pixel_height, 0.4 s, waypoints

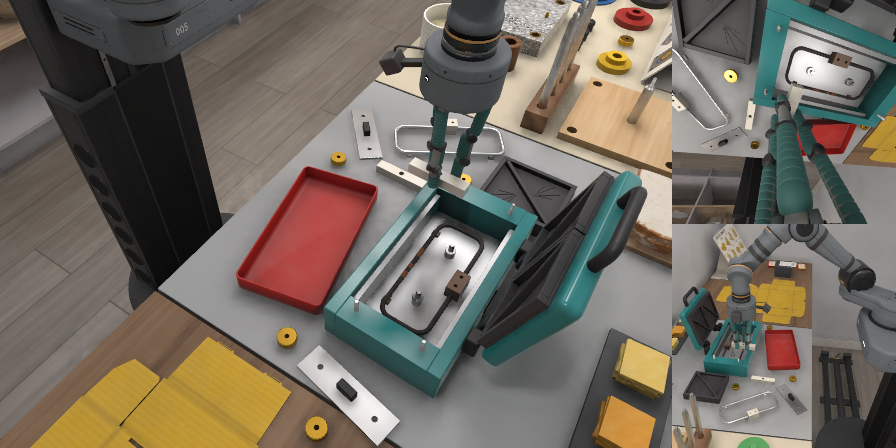R 157 525 544, 0 100 0, 38 -1 -92, 27. Base. Camera 647, 1 77 64, 100 -1 0

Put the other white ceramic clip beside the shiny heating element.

R415134117501497500491 B500500500
